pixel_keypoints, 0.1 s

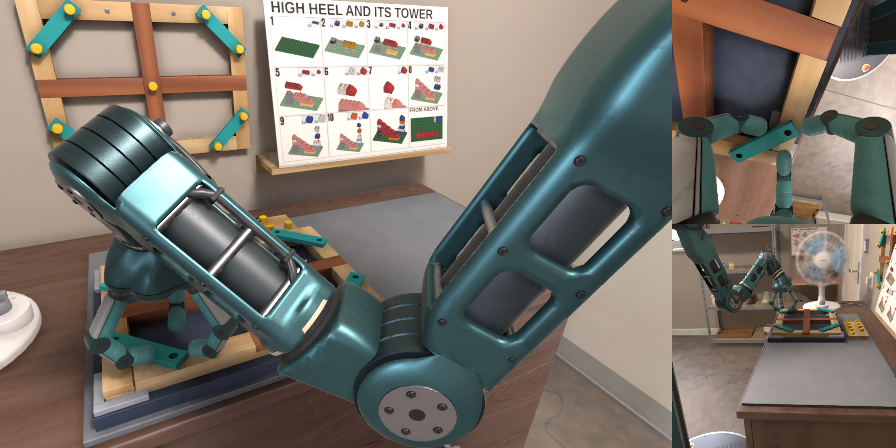R -177 135 457, -4 90 44, 21 44 -87, 42, tips 0 -30 137, 25 15 136, -25 15 137. Base. Camera 386, 3 -90 -44

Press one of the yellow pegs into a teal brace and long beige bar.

R328503571346618555340666571t500500500i500500500m501500500 B500500500
